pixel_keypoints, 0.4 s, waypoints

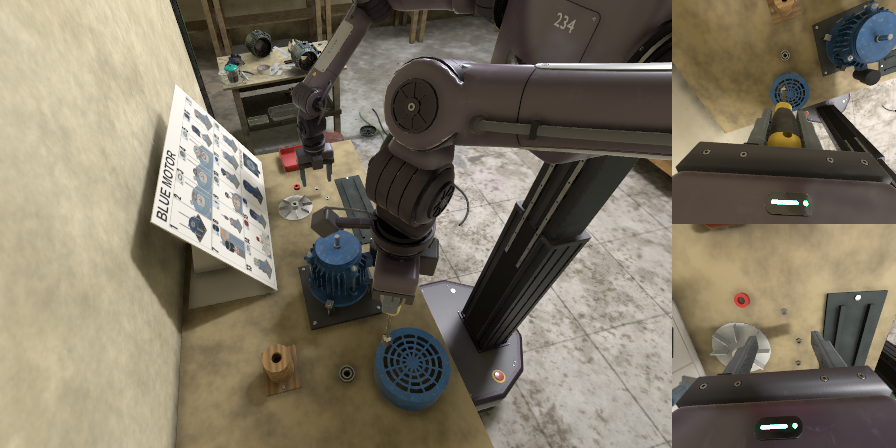R -63 -144 1138, 2 66 75, 96 -22 16, 72. L 78 96 491, 4 65 76, 20 -75 64, 33. Base. Camera 821, -3 -66 -75

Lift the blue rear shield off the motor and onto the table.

R482392335465458334504431364 L563523498555592478553611520 B500500500
